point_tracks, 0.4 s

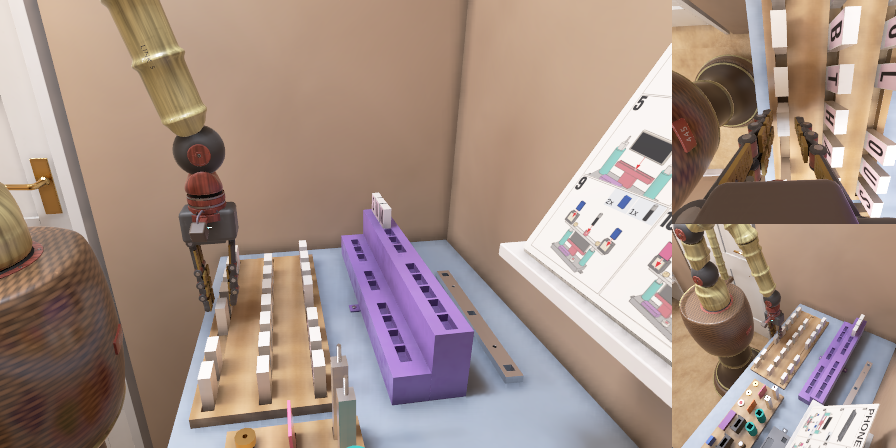R -219 135 783, 2 92 38, 99 -7 12, 31. Base. Camera 1303, -2 -93 -38
0: (211.2, 236.5, 0.737)
1: (205.7, 295.3, 0.780)
2: (233.3, 293.0, 0.786)
base: (0.000, 0.000, 0.000)

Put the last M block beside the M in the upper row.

0: (212.3, 248.6, 0.746)
1: (212.0, 305.6, 0.790)
2: (229.2, 304.1, 0.794)
